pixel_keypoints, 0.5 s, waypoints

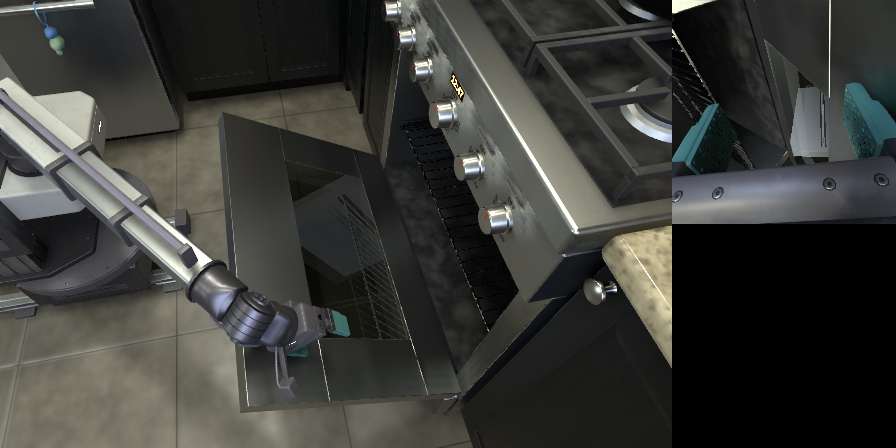R -28 212 848, 60 34 72, -77 49 42, 94. Base. Camera 1304, 0 -57 -82

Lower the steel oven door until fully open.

R444667561508664556463697555 B500500500
